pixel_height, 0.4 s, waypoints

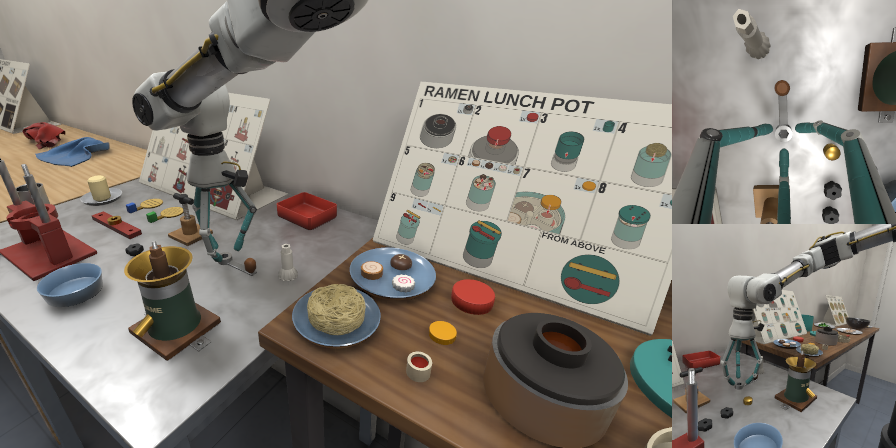R -226 411 660, 0 100 0, -91 0 -40, 40, tips 0 -26 199, 23 13 200, -23 13 199. Camera 441, 0 47 88, 100 0 0

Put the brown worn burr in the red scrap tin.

R188218148504504528499t500499500i499500500m500499500
